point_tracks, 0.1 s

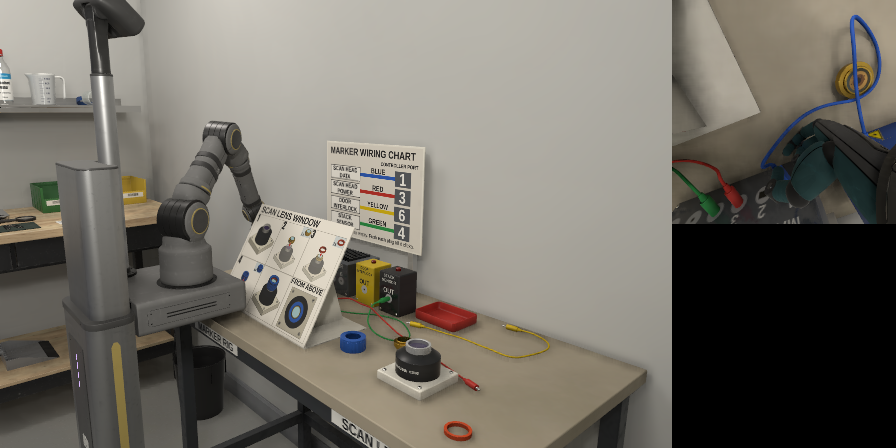R -142 137 1679, 82 48 -31, -28 81 51, 10, tips 14 24 90, 15 55 91, 5 36 62. Base. Camera 531, 0 -98 -21
0: (260.6, 247.7, 1.716)
1: (291.3, 262.9, 1.671)
2: (289.0, 270.1, 1.687)
3: (0.014, 0.024, 0.090)
4: (0.015, 0.055, 0.091)
5: (0.005, 0.036, 0.062)
base: (0.000, 0.000, 0.000)

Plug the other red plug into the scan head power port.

0: (264.8, 250.0, 1.713)
1: (295.6, 265.2, 1.668)
2: (293.3, 272.5, 1.683)
3: (0.014, 0.023, 0.090)
